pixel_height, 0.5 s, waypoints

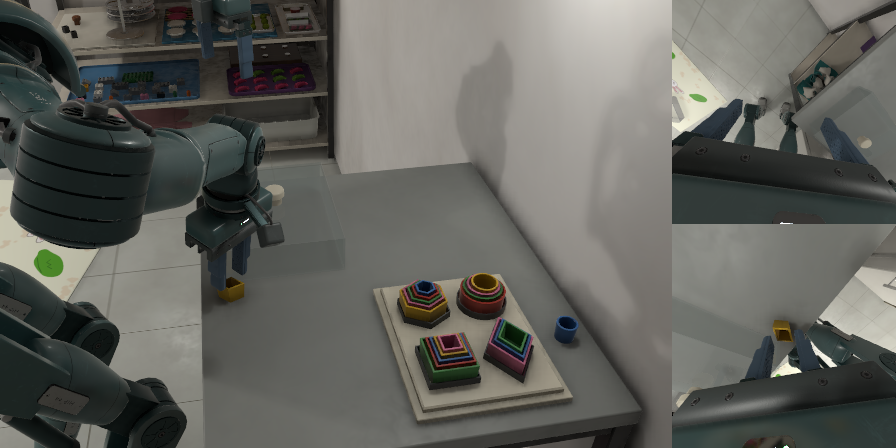R -145 566 681, -12 99 9, -59 0 -80, 30. L -190 424 1082, 0 100 0, 65 0 -76, 110. Base. Camera 612, 0 58 81, 100 0 0

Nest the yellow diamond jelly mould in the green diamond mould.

R229278035500500500493 B500500500
